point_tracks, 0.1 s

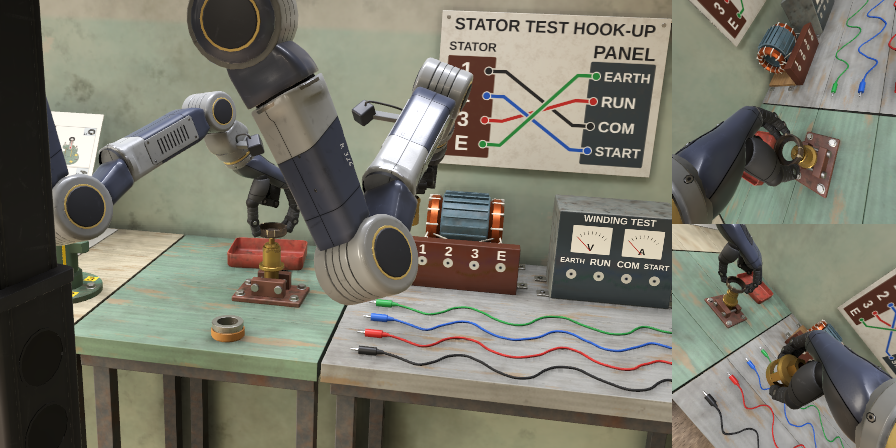R 104 -17 1263, -3 96 29, -15 -29 95, 39, tips 15 19 124, 23 73 125, 6 73 126, -10 43 56, -22 42 51. L -111 4 1439, -3 96 29, -81 15 -57, 45, tips 15 -14 124, 24 -75 125, 6 -75 125, -10 -40 60, -21 -40 55. Base. Camera 548, 3 -96 -28
0: (406.5, 135.4, 1.228)
1: (406.7, 217.6, 1.235)
2: (397.8, 207.1, 1.291)
3: (0.015, 0.019, 0.124)
4: (0.023, 0.073, 0.125)
5: (0.006, 0.073, 0.126)
6: (-0.010, 0.043, 0.056)
7: (-0.022, 0.042, 0.051)
10: (272.2, 158.6, 1.404)
11: (255.8, 228.3, 1.420)
12: (287.6, 222.6, 1.458)
13: (0.015, -0.014, 0.124)
14: (0.024, -0.075, 0.125)
15: (0.006, -0.075, 0.125)
16: (-0.010, -0.040, 0.060)
17: (-0.021, -0.040, 0.055)
base: (0.000, 0.000, 0.000)

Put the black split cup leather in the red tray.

0: (406.6, 134.8, 1.228)
1: (405.7, 215.7, 1.241)
2: (399.0, 207.8, 1.283)
3: (0.018, 0.053, 0.113)
4: (0.021, 0.053, 0.120)
5: (0.006, 0.057, 0.120)
6: (-0.011, 0.042, 0.056)
10: (271.4, 142.6, 1.428)
11: (258.7, 210.7, 1.448)
12: (282.9, 206.8, 1.477)
13: (0.016, -0.033, 0.121)
14: (0.023, -0.066, 0.123)
15: (0.006, -0.064, 0.123)
16: (-0.010, -0.041, 0.057)
17: (-0.021, -0.040, 0.054)
